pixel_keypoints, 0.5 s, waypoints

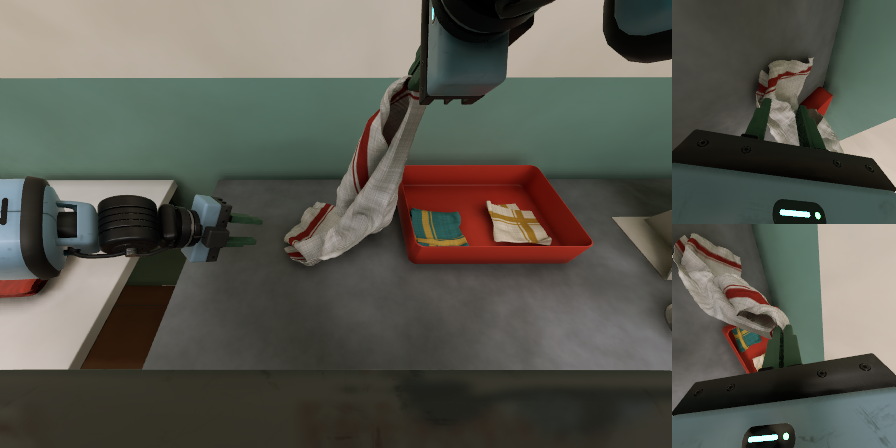R 94 -166 291, 0 -11 99, -1 -99 -11, 2. L -176 14 544, 60 6 80, 35 -91 -20, 36. Base. Head 0 52. Camera 561, 0 -62 -79

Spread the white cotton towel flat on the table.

R641156498582290498583265500 L377528588435521563426547563 B500500500
